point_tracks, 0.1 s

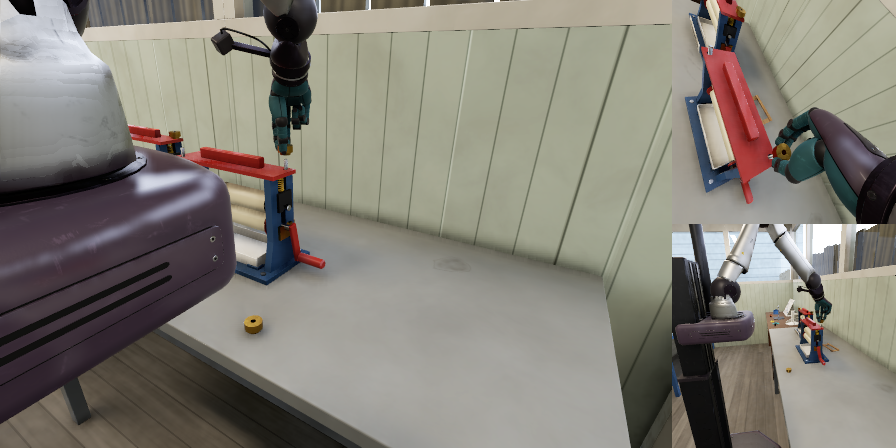R -103 -154 689, -3 92 40, -16 -39 90, 19, tips 15 27 124, 23 59 125, 6 63 125, -10 43 56, -22 41 51. Base. Camera 397, 2 -92 -40
0: (279.7, 76.9, 0.641)
1: (281.9, 145.7, 0.671)
2: (281.5, 141.8, 0.707)
3: (0.015, 0.027, 0.124)
4: (0.023, 0.059, 0.125)
5: (0.006, 0.063, 0.125)
6: (-0.010, 0.043, 0.056)
7: (-0.022, 0.041, 0.051)
base: (0.000, 0.000, 0.000)

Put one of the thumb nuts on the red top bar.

0: (279.9, 77.9, 0.642)
1: (282.0, 145.8, 0.679)
2: (281.7, 143.4, 0.701)
3: (0.018, 0.054, 0.114)
4: (0.021, 0.047, 0.121)
5: (0.005, 0.048, 0.118)
6: (-0.010, 0.044, 0.056)
7: (-0.021, 0.041, 0.052)
